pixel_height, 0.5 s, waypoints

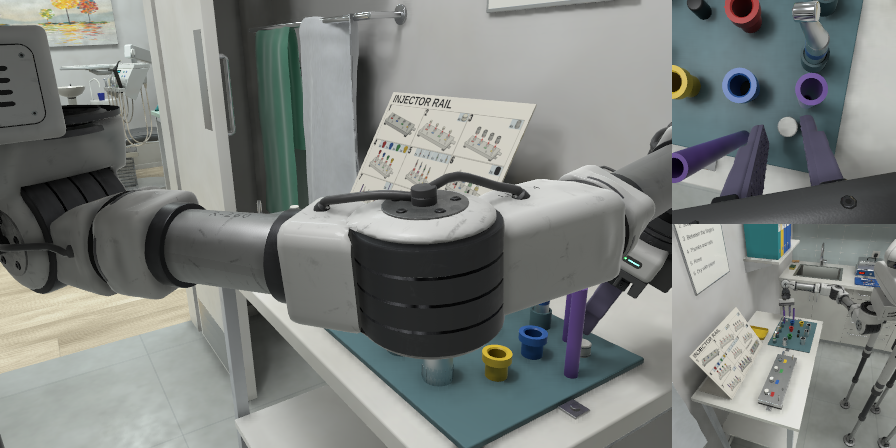R 285 315 559, -32 91 25, 62 1 79, 29. Base. Camera 370, -1 32 95, 100 5 0

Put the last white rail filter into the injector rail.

R586339021 B500500500
